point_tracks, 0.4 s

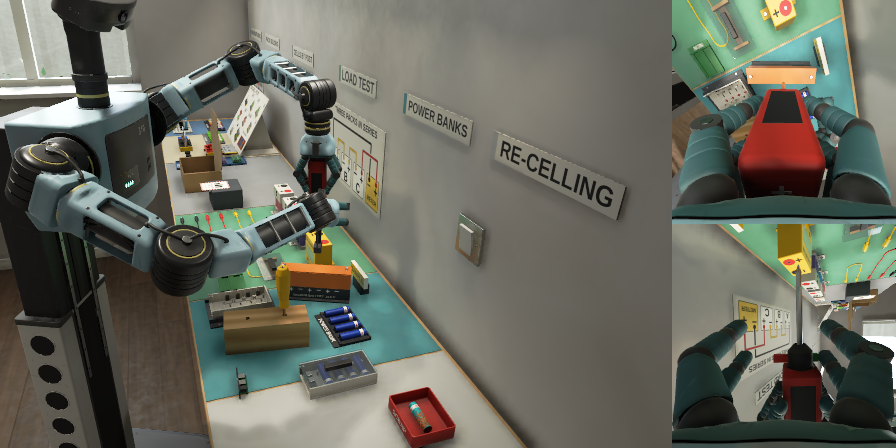R -29 -27 1274, 6 -1 100, -100 -6 6, 72, tips 19 -44 131, 19 44 131, -19 46 131, -19 -44 131. L -44 -93 1260, -1 90 43, 100 4 -7, 35, tips 19 24 130, 19 -27 131, -19 -25 131, -19 23 130. Base. Camera 762, 3 -91 -42
0: (319.0, 211.7, 1.154)
1: (342.0, 213.2, 1.271)
2: (304.9, 211.0, 1.277)
3: (0.019, -0.044, 0.131)
4: (0.019, 0.044, 0.131)
5: (-0.019, 0.046, 0.131)
6: (-0.019, -0.044, 0.131)
10: (316.6, 137.0, 1.208)
11: (328.1, 185.3, 1.258)
12: (305.8, 184.5, 1.261)
13: (0.019, 0.024, 0.130)
14: (0.019, -0.027, 0.131)
15: (-0.019, -0.025, 0.131)
16: (-0.019, 0.023, 0.130)
base: (0.000, 0.000, 0.000)

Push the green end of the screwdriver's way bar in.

0: (315.8, 211.3, 1.154)
1: (339.2, 212.9, 1.271)
2: (302.1, 210.7, 1.277)
5: (-0.019, 0.043, 0.131)
10: (316.5, 136.5, 1.208)
11: (324.8, 184.7, 1.258)
12: (308.6, 184.1, 1.261)
13: (0.018, -0.008, 0.114)
14: (0.019, 0.022, 0.099)
15: (-0.019, 0.021, 0.101)
16: (-0.019, -0.021, 0.103)
